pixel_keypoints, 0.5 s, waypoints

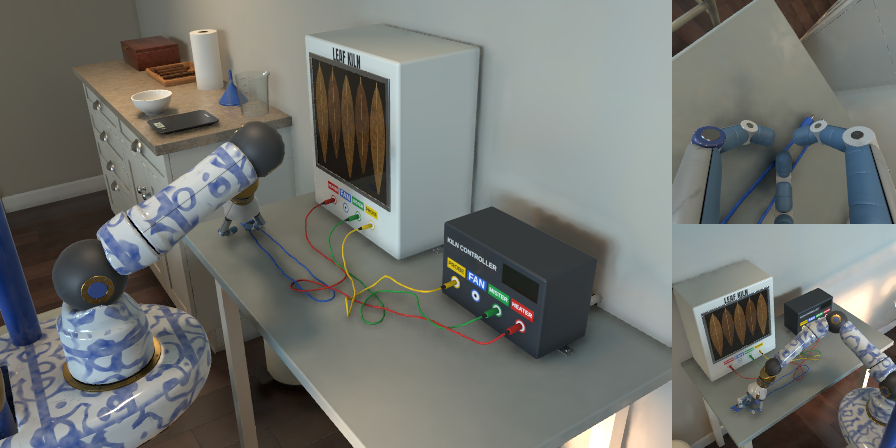R -246 6 1630, -15 49 86, 68 -58 45, 22, tips 0 -19 133, 16 10 133, -17 9 133. Base. Camera 758, -5 -89 -46

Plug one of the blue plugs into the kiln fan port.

R405473504397516503411500505t500500500i501500500m500500500 B500500500
